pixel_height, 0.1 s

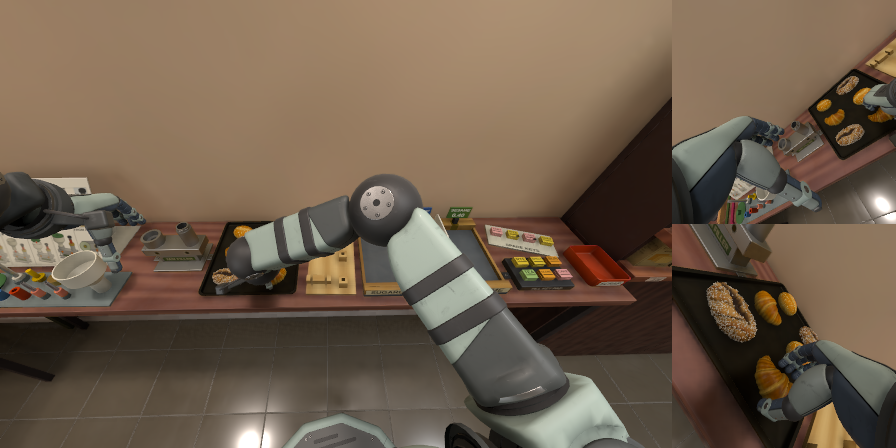R -174 555 354, 0 100 0, -23 0 97, 49, tips 13 9 104, 18 70 105, 3 72 105, -10 70 102. L -335 301 256, -1 100 0, 23 0 -97, 81, tips 13 10 103, 18 -89 104, 3 -89 105, -11 -90 102. Base. Camera 581, 0 71 70, 100 0 0

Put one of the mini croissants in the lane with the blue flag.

R269276019500500500482t500510500i500490500m500490500r500490500 L126240280
